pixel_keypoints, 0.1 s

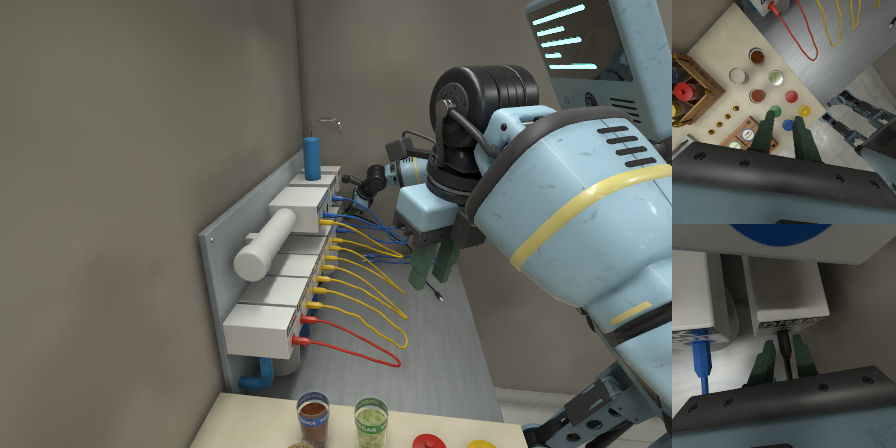R 45 -39 1426, -45 57 69, 12 -72 68, 25. L 115 62 461, -8 81 58, 90 -19 39, 26. Base. Camera 693, -3 -92 -38

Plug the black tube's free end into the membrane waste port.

R526453500510490500511477500 L618448500 B500500500
